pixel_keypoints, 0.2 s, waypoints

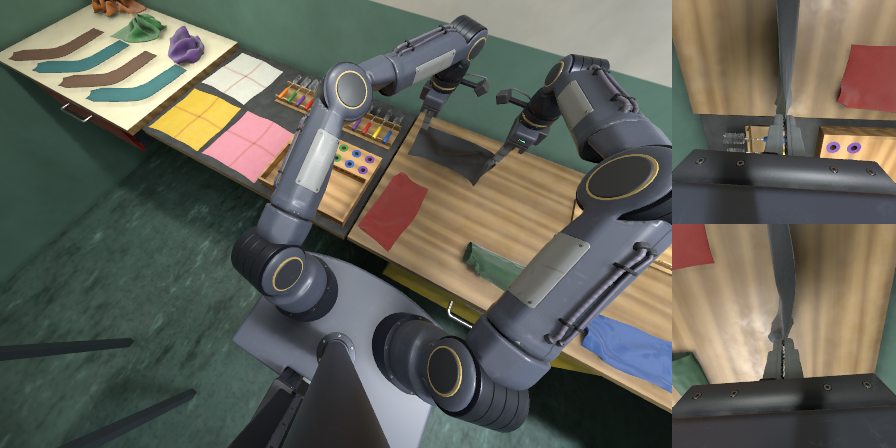R 462 -193 648, 0 40 92, 54 -77 34, 2. L 274 -304 697, 0 40 91, -54 77 -34, 3. Base. Head 30 66. Camera 1464, 0 -40 -92

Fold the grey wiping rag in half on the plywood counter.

R695352450658410457663399461 L608289471588352474593343477 B500500500
